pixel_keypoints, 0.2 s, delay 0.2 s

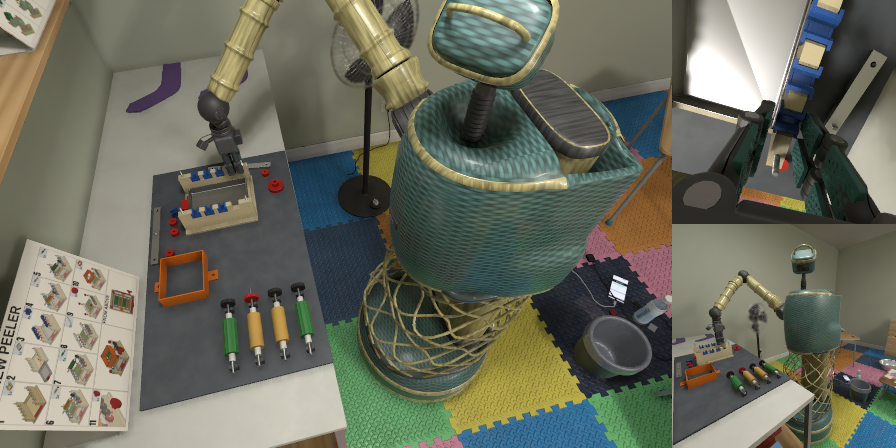R -333 -193 1287, 5 59 80, -23 -77 59, 30. Base. Camera 1012, -4 -59 -81

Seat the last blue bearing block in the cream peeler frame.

R387367494398418492397400496 B500500500
